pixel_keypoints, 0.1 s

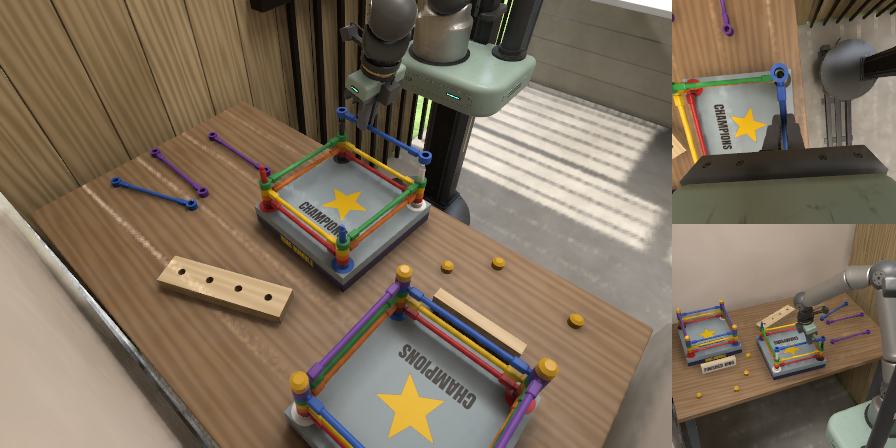R 59 -205 819, -12 54 83, 71 -53 46, 8. Base. Camera 654, -2 -67 -74

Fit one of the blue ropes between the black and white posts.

R540274505525352507531346502 B500500500
